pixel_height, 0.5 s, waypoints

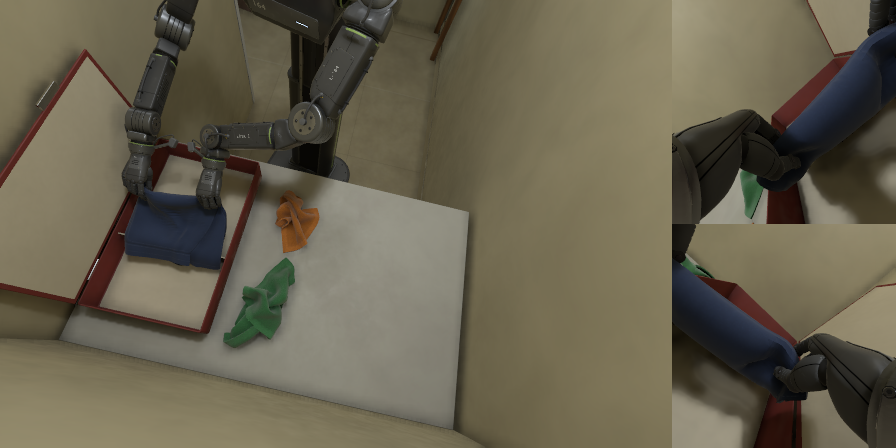R -466 951 439, -6 95 -32, -17 -33 -93, 0, tips 20 48 100, 16 63 105, 0 47 107, -11 48 102, -23 50 92. L -288 951 406, -6 95 -32, 17 33 93, 1, tips 17 -29 105, 18 -45 106, 3 -41 107, -11 -39 102, -24 -40 92. Base. Camera 1097, 9 93 35, 99 -10 0

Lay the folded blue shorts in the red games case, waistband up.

R150188138502500500501t497521485i501483496m504487492r501501499 L209201137504500500499t501464480i497525486m501513492r500500500 B500500500
